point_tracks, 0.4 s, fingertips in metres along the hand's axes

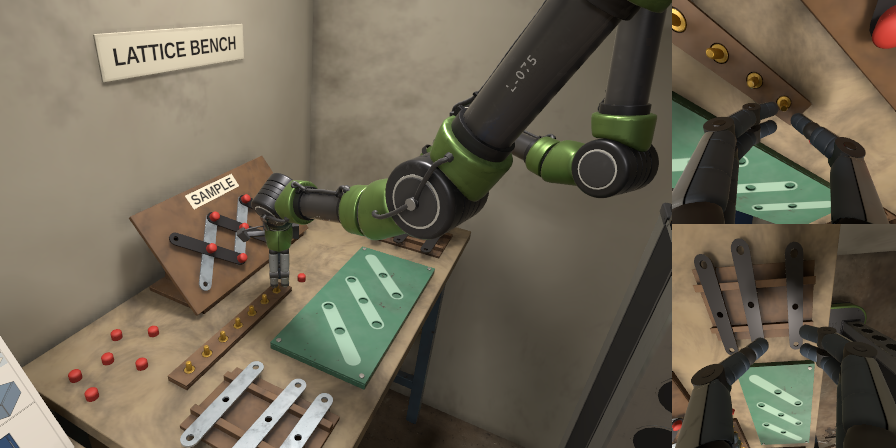R 250 -58 1180, -4 88 47, 90 24 -38, 34, tips 0 -26 145, 12 25 146, -12 25 146. L -125 118 988, -4 88 48, -11 -48 87, 14, tips 0 16 145, 12 -15 146, -12 -15 146. Base. Camera 613, 5 -88 -47
0: (436.2, 157.8, 1.123)
1: (419.7, 198.7, 1.190)
2: (439.5, 203.3, 1.170)
3 thumb: (0.000, -0.026, 0.145)
4 index: (0.012, 0.025, 0.146)
5 middle: (-0.012, 0.025, 0.146)
10: (277.7, 228.8, 0.931)
11: (278.7, 271.7, 1.003)
12: (278.7, 280.6, 0.973)
13 thumb: (0.000, 0.016, 0.145)
14 index: (0.012, -0.015, 0.146)
15 middle: (-0.012, -0.015, 0.146)
base: (0.000, 0.000, 0.000)

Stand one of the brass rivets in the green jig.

0: (436.1, 157.8, 1.123)
1: (419.6, 198.7, 1.190)
2: (439.6, 203.3, 1.170)
10: (277.5, 236.6, 0.939)
11: (278.6, 279.7, 1.007)
12: (278.6, 286.5, 0.985)
13 thumb: (0.000, 0.012, 0.145)
14 index: (0.012, -0.011, 0.146)
15 middle: (-0.012, -0.011, 0.146)
